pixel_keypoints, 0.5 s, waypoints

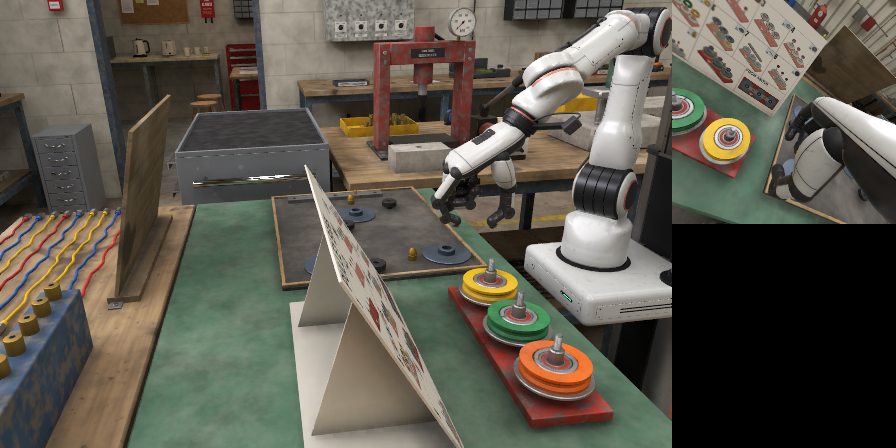R 258 3 993, 3 93 37, -100 6 -7, 31, tips 22 29 162, 23 100 157, 9 62 106, -14 57 94, -30 56 84. Base. Camera 501, -3 -93 -37

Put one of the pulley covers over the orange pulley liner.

R619423609626504604605505606t500504496i499500504m499500500r499500500l500500501 B500500500
